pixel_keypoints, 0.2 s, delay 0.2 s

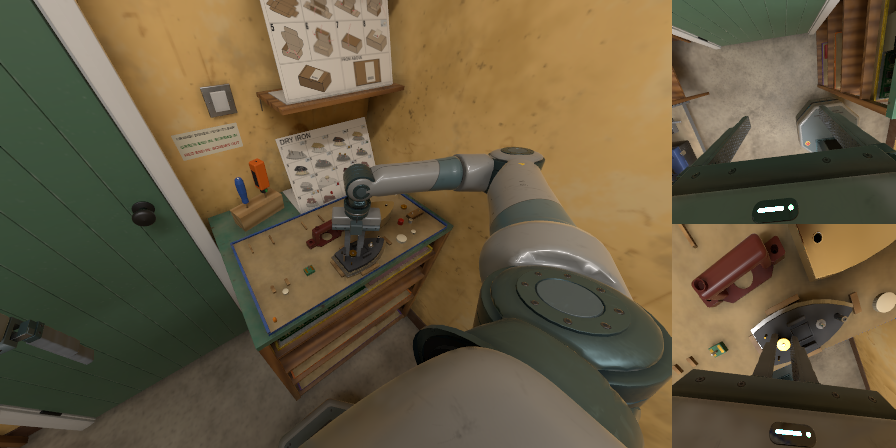R 54 86 712, 0 71 70, 100 3 -2, 23. L -534 278 399, 0 71 70, 83 -39 40, 128. Base. Head -34 44. Camera 621, 0 -71 -70

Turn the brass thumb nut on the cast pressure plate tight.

R519500498513535511520545485 L131702501 B500500500
